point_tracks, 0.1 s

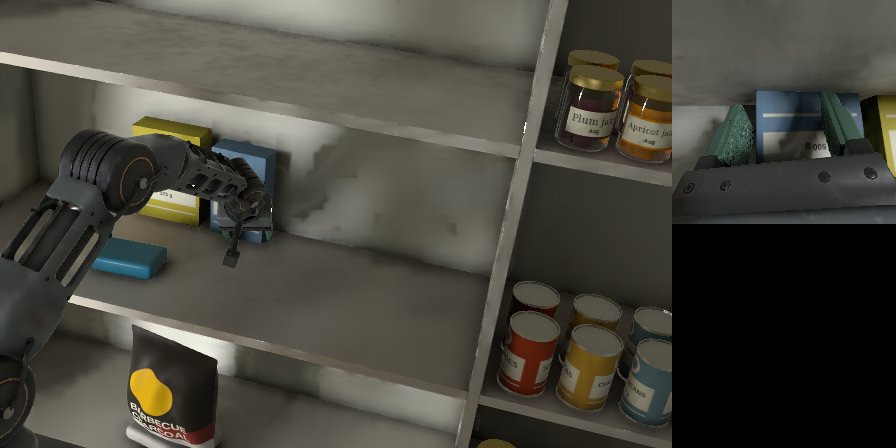R -167 10 1514, -2 40 92, -100 -1 -2, 67. Camera 760, 9 -88 -46
0: (242.1, 201.1, 1.404)
1: (270.4, 228.2, 1.515)
2: (225.1, 227.8, 1.513)

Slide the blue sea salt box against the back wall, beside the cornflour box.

0: (240.3, 197.0, 1.418)
1: (268.2, 223.8, 1.529)
2: (223.5, 223.6, 1.527)
